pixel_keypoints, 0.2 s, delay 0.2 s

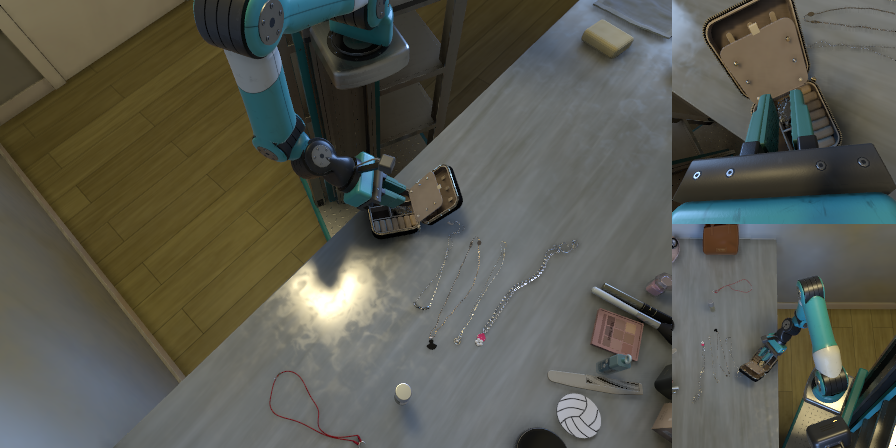R 118 -57 872, 85 32 42, -12 89 -44, 16. Camera 1637, -10 -45 -89

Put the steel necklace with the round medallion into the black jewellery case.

R479391436535402451532455426
